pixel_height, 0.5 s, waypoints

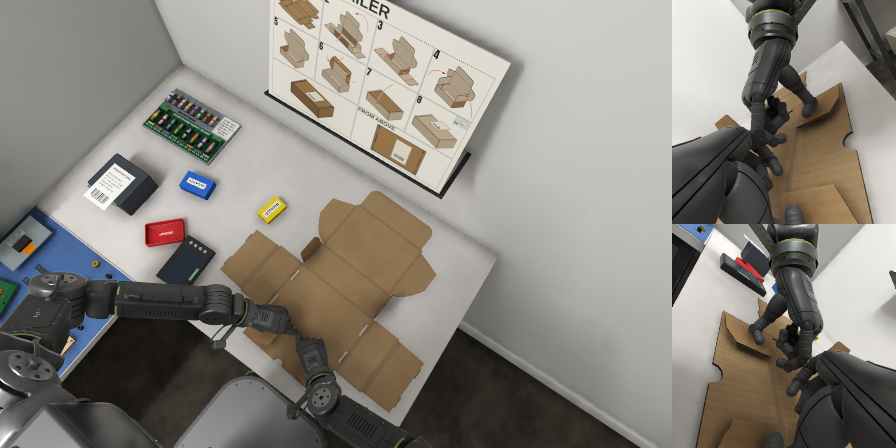R -73 1098 108, -8 97 21, -34 -23 91, 24, tips 13 14 90, 13 64 92, 5 36 62, -8 34 55, -17 33 50. L -132 1099 156, 20 98 -3, -97 20 16, 20, tips 14 -16 90, 14 -60 92, 5 -37 62, -9 -34 56, -17 -33 50. Base. Camera 1112, 0 93 37, 100 0 0

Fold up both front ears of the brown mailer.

R318361058515499506503t500499501i500502500m500500500r500500500l500500500 L267316060496500480511t500507499i499493499m500500500r500500500l500500500 B500500500
